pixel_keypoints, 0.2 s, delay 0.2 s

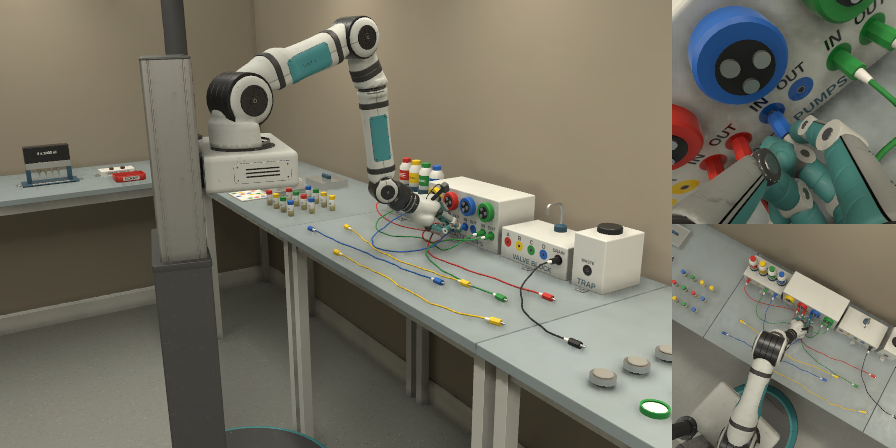R 338 8 1872, 84 41 36, -46 89 5, 21, tips 0 31 91, 13 3 148, -4 -10 127, 7 -13 109, -6 8 143. Base. Camera 578, -3 -96 -27

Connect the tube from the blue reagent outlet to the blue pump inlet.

R587475504624486504618510505t500497509i496492500m492493485r505496484l499490504 B500500500
